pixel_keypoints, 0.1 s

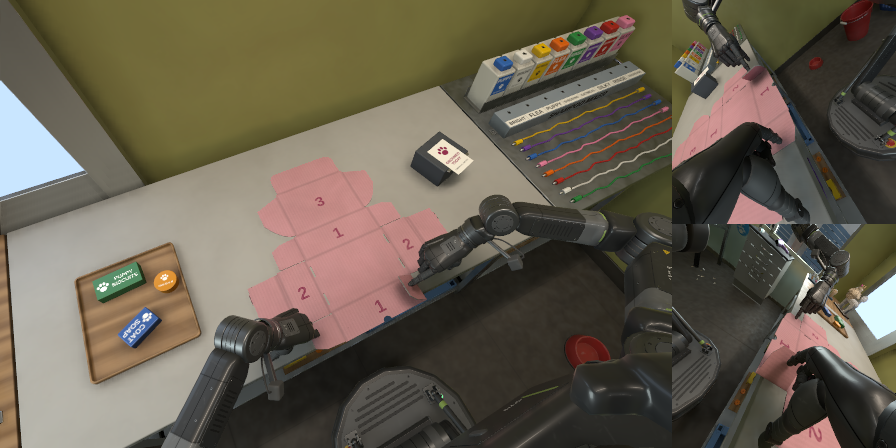R 239 127 877, -11 52 84, -90 31 -31, 72, tips 15 -12 123, 15 106 123, 6 43 74, -10 40 66, -22 39 60. L -92 277 803, -14 53 84, -86 35 -36, 70, tips 15 12 123, 15 -102 125, 6 -44 75, -10 -40 66, -21 -39 60. Base. Camera 859, 4 -49 -87

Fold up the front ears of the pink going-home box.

R600552506601570504573590515t500500500i501498500m500500500r500500500l500500500 L461658509443693508472670504t500500500i501510502m500500500r500500500l501500499 B500500500
